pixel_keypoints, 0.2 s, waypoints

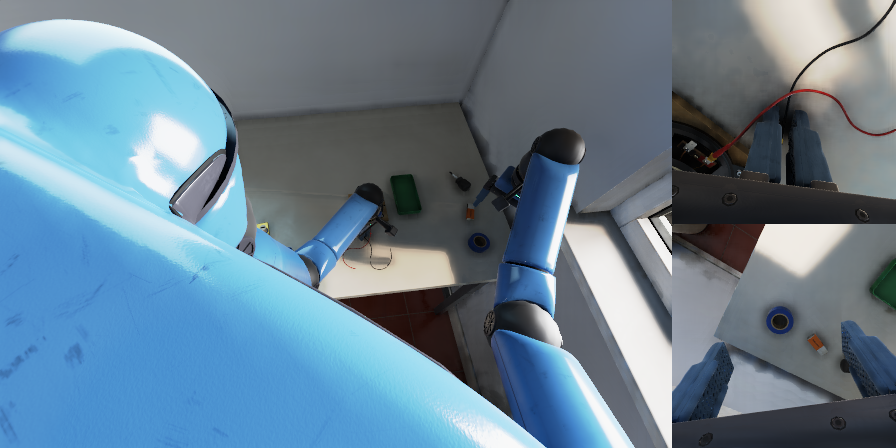R 385 -26 749, 0 46 89, -74 -60 30, 94. L 85 33 1023, 0 46 89, -74 60 -31, 11. Camera 938, 0 -45 -89

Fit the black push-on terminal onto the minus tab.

R687439500 L528487502523517504528511501
